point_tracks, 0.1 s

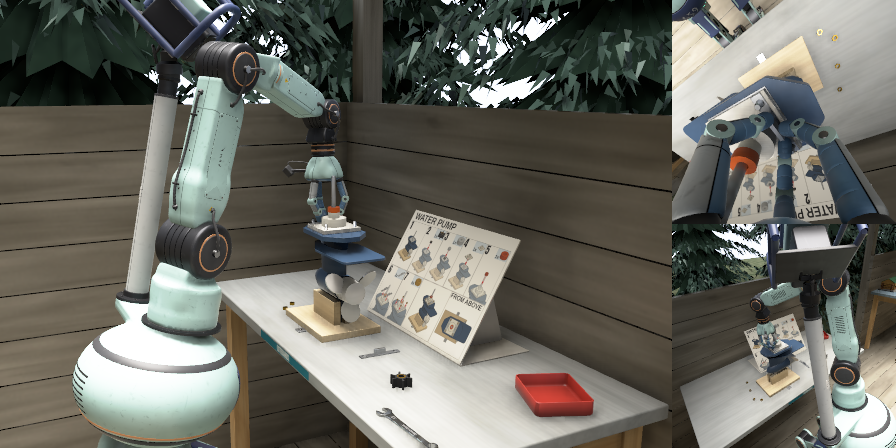R -27 -21 1733, 4 99 13, 56 -13 82, 16, tips 0 -22 146, 2 1 144, -20 13 146. Base. Camera 1313, 0 -98 -20
0: (322.5, 166.8, 1.718)
1: (320.3, 215.4, 1.719)
2: (328.4, 213.8, 1.748)
3: (0.000, -0.022, 0.146)
4: (0.002, 0.001, 0.144)
5: (-0.020, 0.013, 0.146)
base: (0.000, 0.000, 0.000)

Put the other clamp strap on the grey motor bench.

0: (322.5, 167.1, 1.718)
1: (322.2, 215.3, 1.726)
2: (326.7, 214.4, 1.742)
3: (0.000, -0.014, 0.143)
4: (-0.002, -0.002, 0.141)
5: (-0.009, 0.005, 0.142)
